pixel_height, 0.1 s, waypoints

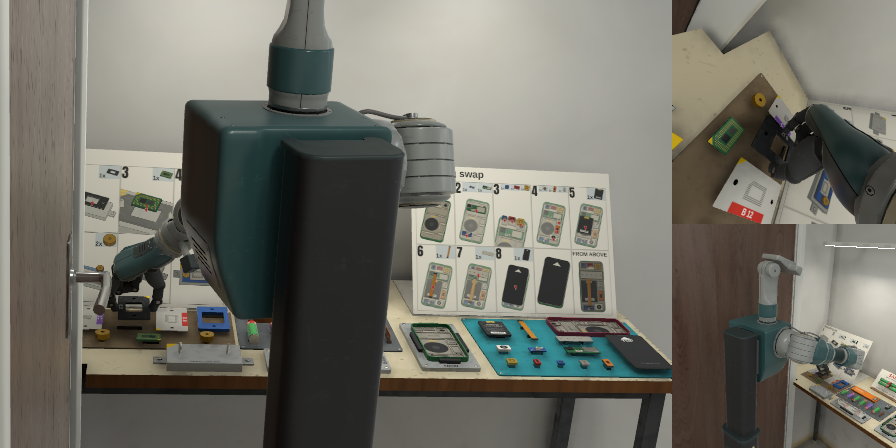R -298 729 1788, -7 94 33, -98 0 -19, 33, tips 15 13 124, 15 78 126, 6 44 66, -10 40 59, -21 39 53. Base. Camera 768, 3 29 96, 100 -9 0

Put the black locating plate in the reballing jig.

R149305052500463500486t501519497i502482497m500500497r500501499l500501498 B501500500
